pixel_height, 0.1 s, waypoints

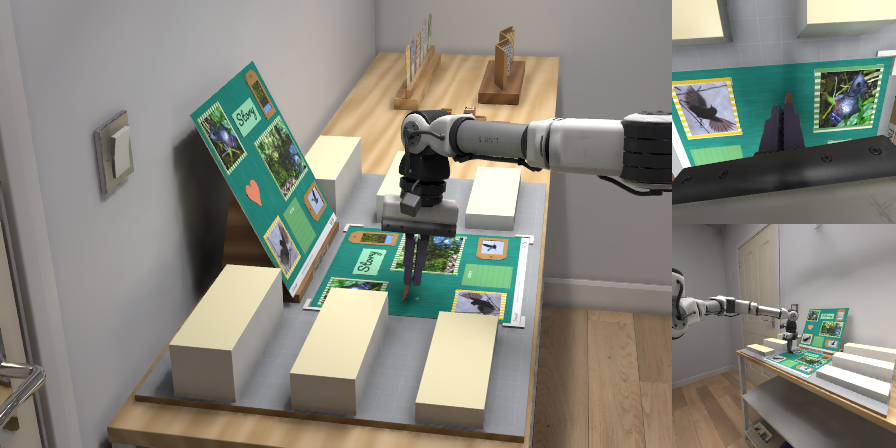R 96 695 1354, -11 98 -15, -99 -11 6, 4. Base. Camera 746, -1 41 91, 100 3 0

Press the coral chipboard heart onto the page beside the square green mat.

R414280043499499489501 B500500500
